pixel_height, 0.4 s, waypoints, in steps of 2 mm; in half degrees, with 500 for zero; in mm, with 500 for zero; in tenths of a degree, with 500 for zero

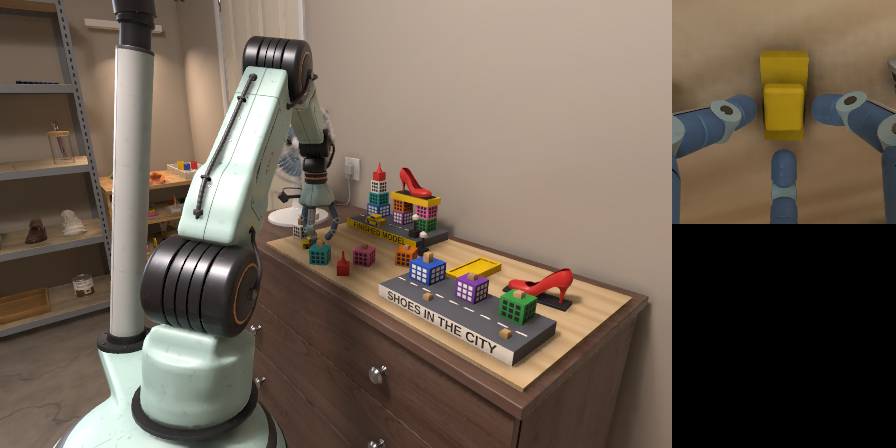R -55 356 1018, 0 100 -1, 26 1 97, 40, tips 0 -28 147, 24 14 147, -24 14 147. Base. Camera 1275, 0 30 95, 100 1 0

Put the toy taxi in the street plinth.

R317239453500500500473t500512497i486491495m513493496 B500500500
